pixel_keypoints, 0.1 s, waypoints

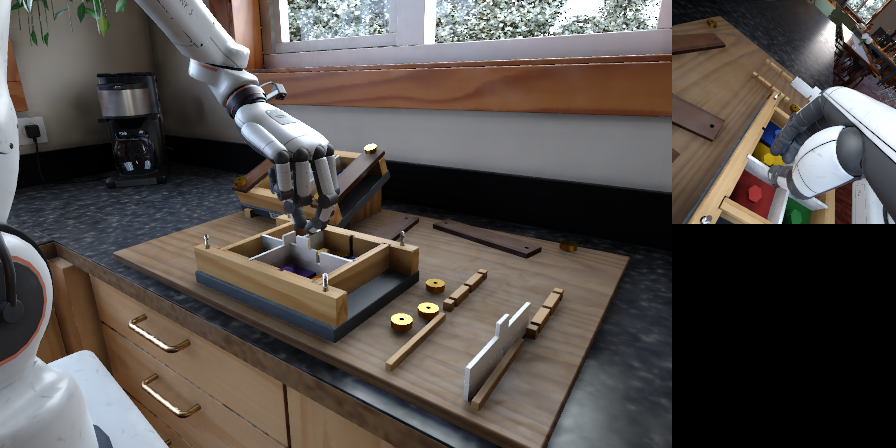R -46 -8 726, 9 95 29, 79 11 -60, 12, tips 21 50 177, 34 83 178, 9 83 179, -14 57 93, -30 57 82. Base. Camera 334, -3 -94 -33

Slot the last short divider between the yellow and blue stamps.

R494379409492498416511502410t500499500i500500500m500501500r500500501l500499501 B501501500
